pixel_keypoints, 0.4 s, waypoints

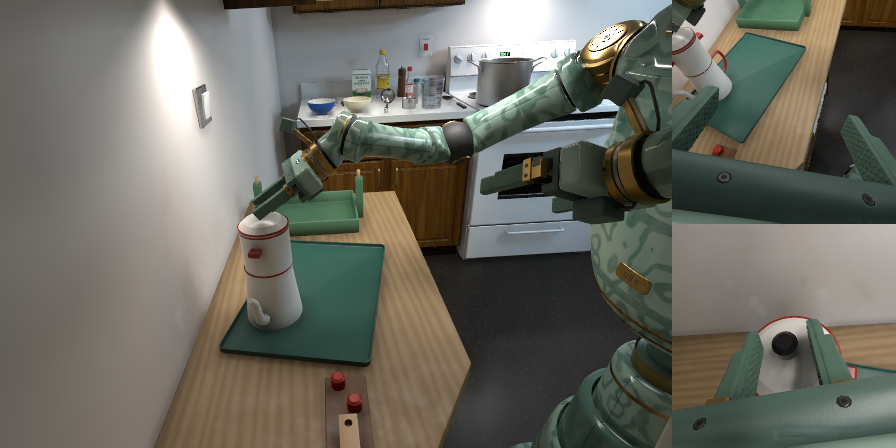R -140 -32 733, -80 59 13, -19 -45 87, 40. L 246 -37 510, -35 11 93, 93 18 33, 110. Base. Camera 1350, -5 -89 -45

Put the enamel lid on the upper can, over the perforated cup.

R485401495 L783424500
